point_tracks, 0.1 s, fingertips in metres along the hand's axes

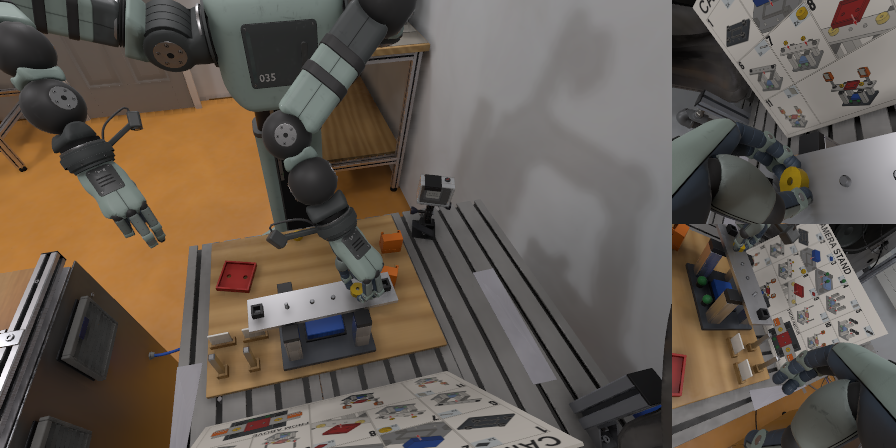R -303 7 544, 0 66 75, 67 56 -48, 44, tips 12 11 105, 20 68 106, 6 68 105, -8 34 55. L 34 109 568, 1 66 75, -76 -48 44, 15, tips 13 -27 104, 20 -54 105, 5 -55 104, -8 -34 52. Base. Camera 635, 0 -66 -75
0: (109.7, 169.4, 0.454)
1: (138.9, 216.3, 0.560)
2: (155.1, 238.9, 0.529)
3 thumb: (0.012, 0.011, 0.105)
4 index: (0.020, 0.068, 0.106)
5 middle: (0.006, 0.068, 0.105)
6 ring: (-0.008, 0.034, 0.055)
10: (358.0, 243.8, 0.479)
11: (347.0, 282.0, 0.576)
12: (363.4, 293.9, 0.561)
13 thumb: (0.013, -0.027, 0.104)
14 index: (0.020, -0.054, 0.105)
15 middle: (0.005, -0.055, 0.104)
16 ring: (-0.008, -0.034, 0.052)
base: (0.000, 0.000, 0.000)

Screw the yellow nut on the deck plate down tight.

0: (109.6, 169.4, 0.454)
1: (138.9, 216.3, 0.560)
2: (155.1, 239.0, 0.529)
5 middle: (0.005, 0.068, 0.105)
10: (358.5, 244.6, 0.478)
11: (351.8, 283.8, 0.574)
12: (359.1, 292.3, 0.564)
13 thumb: (0.014, -0.043, 0.099)
14 index: (0.019, -0.044, 0.103)
15 middle: (0.005, -0.046, 0.101)
16 ring: (-0.008, -0.034, 0.050)
